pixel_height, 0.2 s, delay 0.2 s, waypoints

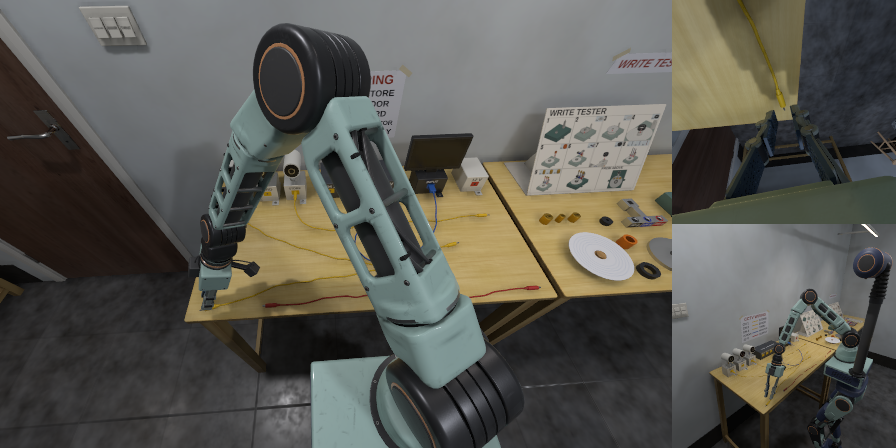R -333 673 286, -41 90 -12, 29 0 -96, 24. Base. Camera 739, 0 79 62, 100 0 0

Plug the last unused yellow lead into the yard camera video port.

R208301041500500500500 B500500500
